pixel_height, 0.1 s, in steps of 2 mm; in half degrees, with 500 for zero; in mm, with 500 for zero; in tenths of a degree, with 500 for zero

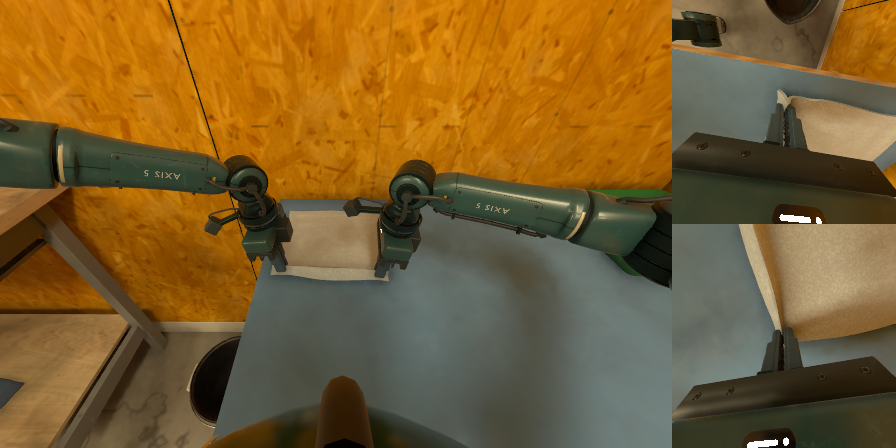R 91 421 349, -13 99 2, 8 -1 100, 4. L -116 421 363, 14 99 0, 7 -1 100, 4. Base. Camera 1246, 0 65 76, 100 0 0

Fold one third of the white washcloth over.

R386278412499500500498 L283272412500500500498 B500500500
